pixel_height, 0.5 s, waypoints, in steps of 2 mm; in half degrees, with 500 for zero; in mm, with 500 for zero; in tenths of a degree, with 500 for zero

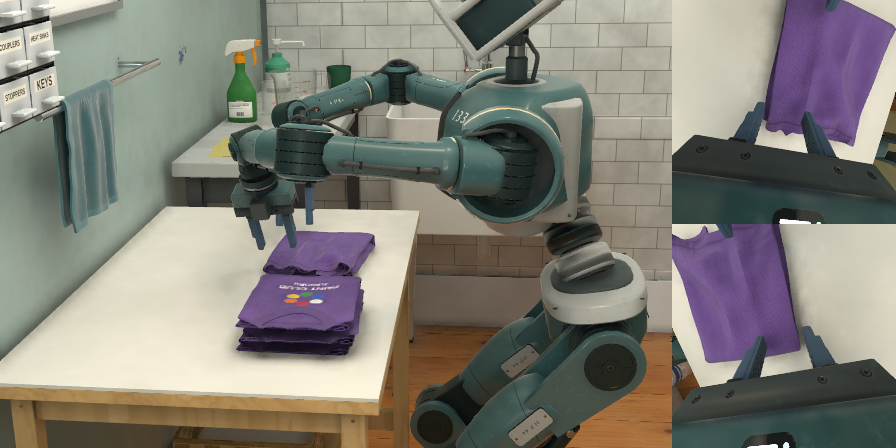R -97 589 1983, 2 95 -32, -97 10 22, 52. L -125 588 1841, 18 95 27, 97 -11 -23, 52. Base. Camera 1406, -1 29 96, 100 2 0

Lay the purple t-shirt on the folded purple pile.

R293234392501500499500 L272257392501500500500 B500500500
